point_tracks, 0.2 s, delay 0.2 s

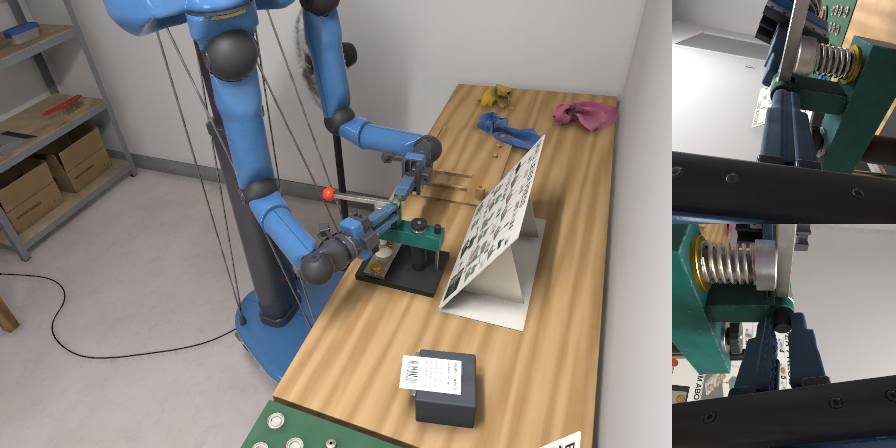R 125 -24 1206, 74 -54 40, -32 -81 -49, 15. L 159 -71 1265, -42 60 -68, 10 78 62, 0. Base. Camera 1717, -10 -78 -61
0: (351.3, 241.1, 1.158)
1: (390.9, 218.8, 1.215)
2: (386.9, 206.6, 1.198)
10: (415.5, 168.1, 1.347)
11: (400.2, 197.3, 1.271)
12: (400.0, 190.6, 1.258)
base: (0.000, 0.000, 0.000)

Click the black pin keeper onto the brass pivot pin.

0: (350.9, 241.8, 1.155)
1: (389.9, 216.8, 1.208)
2: (387.5, 209.8, 1.199)
10: (415.8, 167.0, 1.350)
11: (400.6, 196.1, 1.274)
12: (400.4, 189.3, 1.262)
